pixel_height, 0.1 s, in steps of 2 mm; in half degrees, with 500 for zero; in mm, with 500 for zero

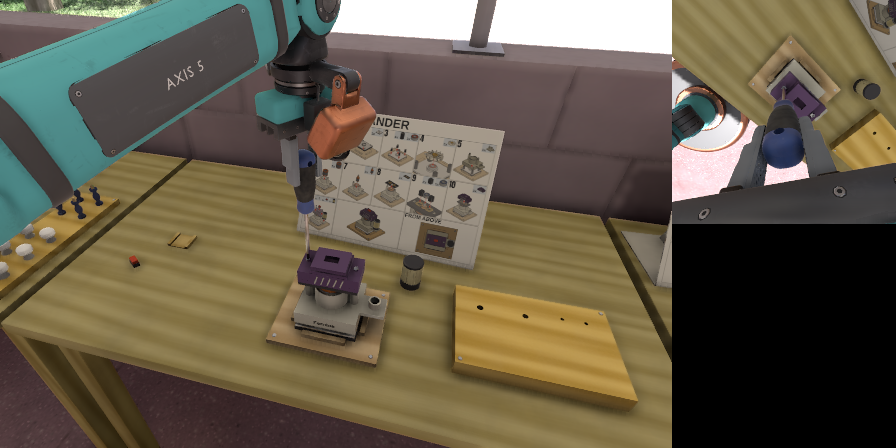R -43 280 496, 1 100 0, 73 0 68, 31. Camera 1434, 1 60 80, 100 -1 0

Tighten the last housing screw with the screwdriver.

R303171577500576500491
